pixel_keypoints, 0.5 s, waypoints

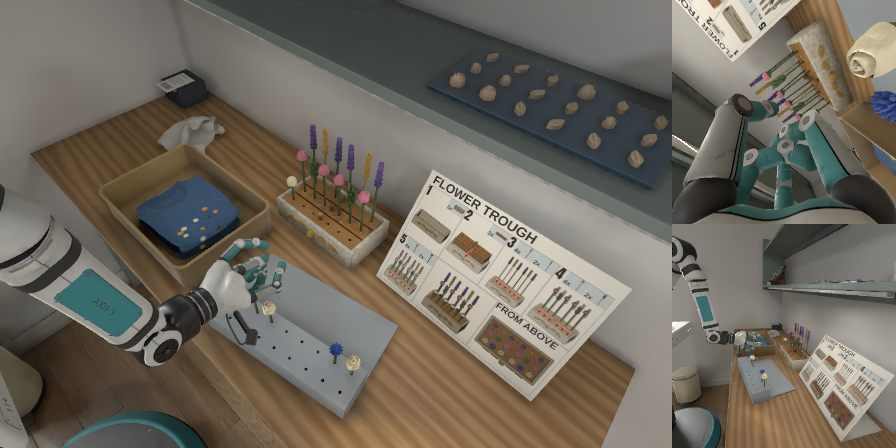R -128 71 787, 62 -41 66, -77 -49 41, 38, tips 0 -24 146, -11 3 116, 17 23 147, -17 23 147, 21 7 90. Base. Camera 847, 2 -65 -76

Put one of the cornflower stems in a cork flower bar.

R388710431458681423438642433t500500501i498501496m500500500r500500500l499500503 B500500500
